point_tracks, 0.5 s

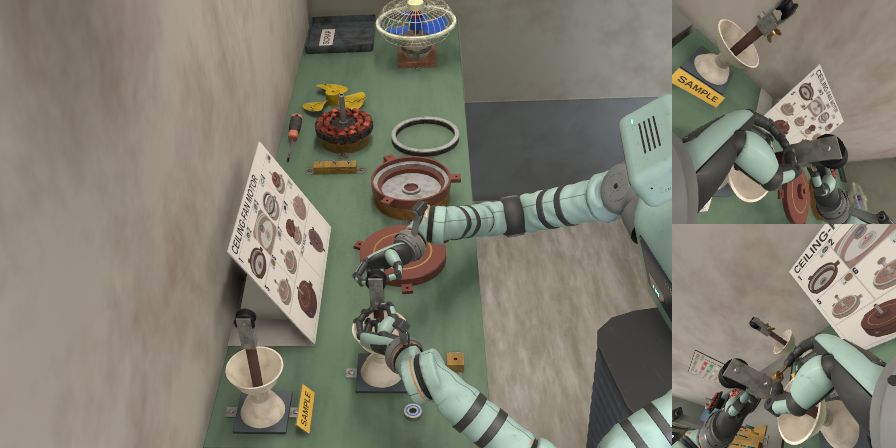R 77 109 1572, -10 56 -83, -94 22 26, 16, tips 14 20 90, 14 59 91, 5 38 52. L 73 147 1526, 9 -71 70, 81 -36 -46, 3, tips 17 -27 90, 17 -48 92, 5 -38 53. Base. Camera 1224, -8 -80 -60
0: (380.3, 244.8, 1.671)
1: (386.0, 280.4, 1.567)
2: (367.2, 284.3, 1.577)
3: (0.014, 0.020, 0.090)
4: (0.014, 0.059, 0.091)
5: (0.005, 0.038, 0.052)
10: (372.0, 360.1, 1.441)
11: (381.0, 303.2, 1.520)
12: (370.4, 307.2, 1.531)
13: (0.017, -0.027, 0.090)
14: (0.017, -0.048, 0.092)
15: (0.005, -0.038, 0.053)
base: (0.000, 0.000, 0.000)

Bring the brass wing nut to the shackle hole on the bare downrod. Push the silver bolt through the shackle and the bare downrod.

0: (380.3, 244.8, 1.671)
1: (382.2, 281.2, 1.569)
2: (371.1, 283.5, 1.575)
3: (0.014, 0.028, 0.088)
4: (0.015, 0.051, 0.089)
10: (372.4, 358.5, 1.445)
11: (380.7, 302.0, 1.525)
12: (371.5, 305.5, 1.534)
13: (0.017, -0.035, 0.087)
14: (0.017, -0.040, 0.087)
